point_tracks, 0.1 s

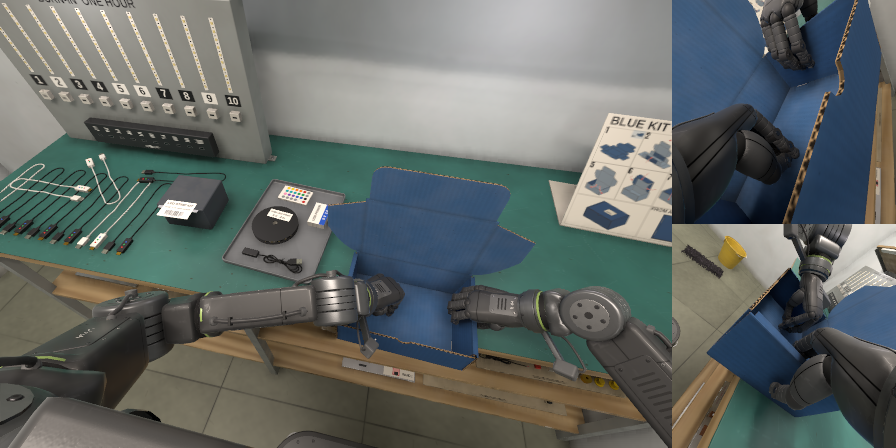R 246 185 572, -8 49 87, -94 -34 10, 17, tips 13 28 103, 17 57 105, 4 59 105, -10 60 102, -23 59 92. L 105 174 618, 12 57 81, -82 51 -24, 0, tips 11 -38 99, 20 -37 104, 3 -39 103, -10 -42 103, -23 -44 92. Base. Head 12 50. Camera 1398, 0 -64 -77
0: (500.7, 304.5, 0.469)
1: (474.9, 324.7, 0.571)
2: (455.7, 317.4, 0.574)
3: (0.013, 0.028, 0.103)
4: (0.017, 0.057, 0.105)
5: (0.004, 0.059, 0.105)
6: (-0.010, 0.060, 0.102)
7: (-0.023, 0.059, 0.092)
10: (387.6, 284.8, 0.520)
11: (382.5, 311.3, 0.616)
12: (390.2, 305.6, 0.620)
13: (0.011, -0.038, 0.099)
14: (0.020, -0.037, 0.104)
15: (0.003, -0.039, 0.103)
16: (-0.010, -0.042, 0.103)
17: (-0.023, -0.044, 0.092)
base: (0.000, 0.000, 0.000)
head: (0.208, 0.873)

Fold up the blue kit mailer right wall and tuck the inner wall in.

0: (500.5, 304.1, 0.469)
1: (475.9, 324.8, 0.571)
2: (454.4, 316.7, 0.575)
3: (0.013, 0.027, 0.103)
4: (0.018, 0.060, 0.105)
5: (0.004, 0.061, 0.105)
6: (-0.010, 0.062, 0.102)
7: (-0.023, 0.061, 0.092)
10: (386.9, 287.3, 0.528)
11: (381.6, 313.6, 0.622)
12: (389.2, 307.9, 0.627)
13: (0.007, -0.035, 0.100)
14: (0.024, -0.044, 0.106)
15: (0.001, -0.042, 0.107)
base: (0.000, 0.000, 0.001)
